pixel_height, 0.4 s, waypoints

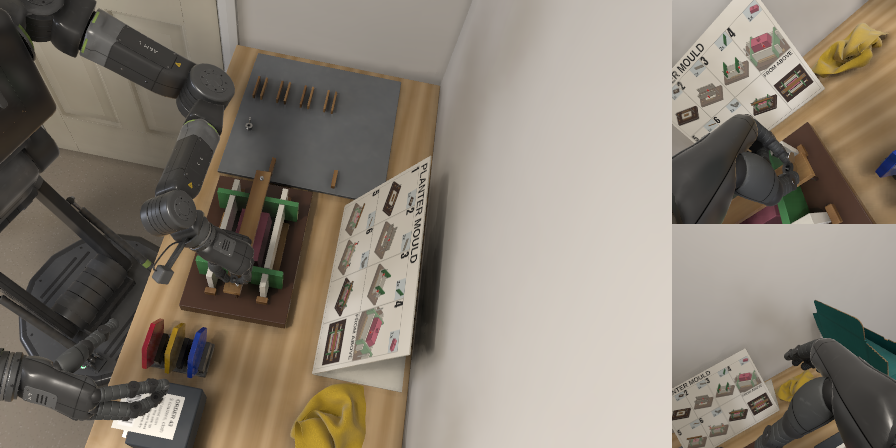R -203 767 201, 65 48 59, 68 -3 -73, 96, tips 15 -12 123, 21 106 124, 4 106 125, -13 107 122, -28 104 102. L -105 1018 429, 0 100 0, -98 0 18, 5, tips 17 -33 124, 16 -60 125, 7 -45 65, -10 -42 57, -22 -41 52. Base. Camera 1151, 9 87 48, 100 -10 0

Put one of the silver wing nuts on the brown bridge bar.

R134355384500500500500 L233278133500527500501t500501500i500499500m500500500r500500500l501501501 B500500500
